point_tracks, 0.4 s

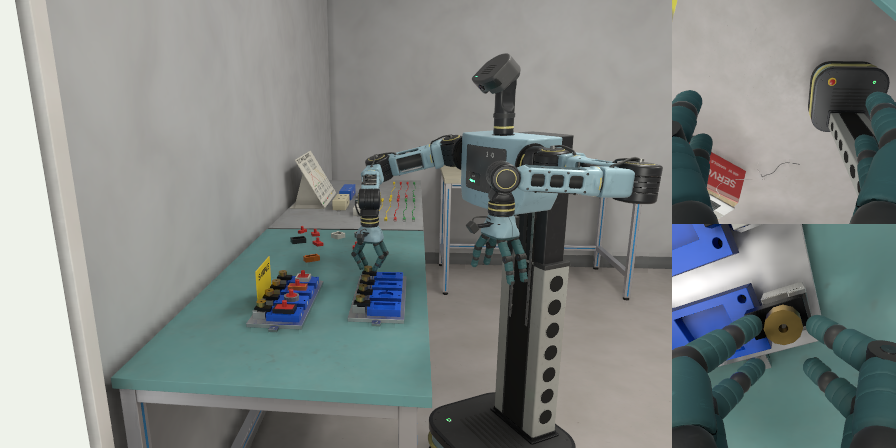R 112 133 1713, 3 97 25, -91 -8 42, 30, tips 19 -23 131, 19 24 131, -19 23 131, -19 -23 131. L 384 106 1234, 3 97 25, -37 -22 90, 112, tips 19 66 131, 19 -66 131, -19 -66 131, -19 66 131. Base. Camera 621, -3 -97 -25
0: (368.8, 228.4, 1.682)
1: (376.4, 264.5, 1.702)
2: (362.1, 262.7, 1.723)
3: (0.019, -0.023, 0.131)
4: (0.019, 0.024, 0.131)
5: (-0.019, 0.023, 0.131)
6: (-0.019, -0.023, 0.131)
10: (499.7, 218.7, 1.204)
11: (479.8, 259.9, 1.294)
12: (516.2, 276.7, 1.175)
13: (0.019, 0.066, 0.131)
14: (0.019, -0.066, 0.131)
15: (-0.019, -0.066, 0.131)
16: (-0.019, 0.066, 0.131)
base: (0.000, 0.000, 0.000)

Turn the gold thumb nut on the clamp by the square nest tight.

0: (362.6, 228.7, 1.680)
1: (368.7, 262.2, 1.726)
2: (357.6, 265.8, 1.694)
4: (0.019, 0.023, 0.131)
5: (-0.019, 0.024, 0.131)
10: (499.6, 218.7, 1.204)
11: (479.8, 259.9, 1.294)
12: (516.1, 276.7, 1.175)
